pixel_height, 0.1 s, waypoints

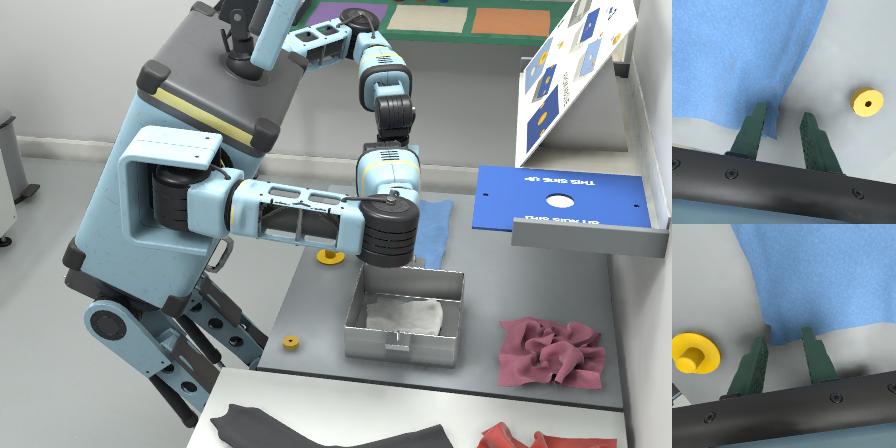R 68 1008 1489, 0 100 0, 97 0 -25, 36. L 100 1008 1701, 0 100 0, -99 0 12, 36. Base. Camera 1041, -1 53 85, 100 2 0

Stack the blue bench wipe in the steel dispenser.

R387243048499518499500 L390192047500483500500 B500500500
